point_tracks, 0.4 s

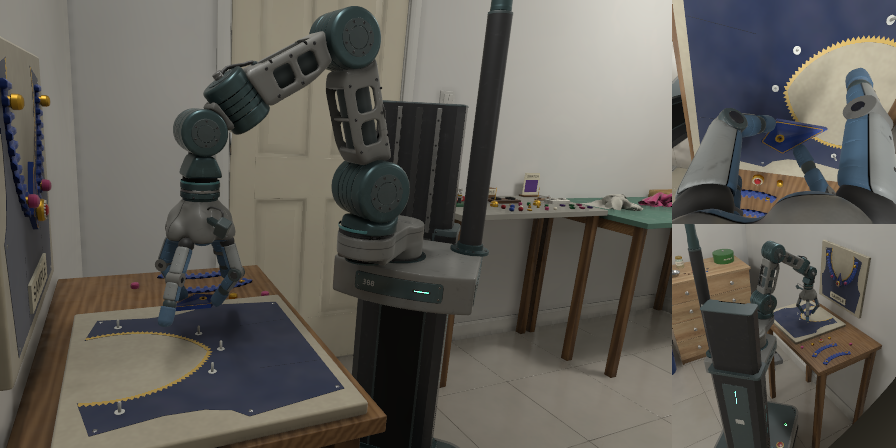R -222 114 790, -6 97 23, -98 -11 17, 41, tips 0 -28 157, 107 0 151, 0 32 157, -105 0 151. Base. Camera 400, 6 -97 -22
0: (199.3, 221.5, 0.762)
1: (216.9, 295.2, 0.784)
2: (182.1, 290.4, 0.795)
3: (0.000, -0.028, 0.157)
4: (0.107, 0.000, 0.151)
5: (0.000, 0.032, 0.157)
6: (-0.105, 0.000, 0.151)
base: (0.000, 0.000, 0.000)

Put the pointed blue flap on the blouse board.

0: (215.1, 229.1, 0.735)
1: (225.9, 306.5, 0.751)
2: (204.1, 299.3, 0.773)
3: (0.000, -0.024, 0.155)
5: (0.000, 0.025, 0.154)
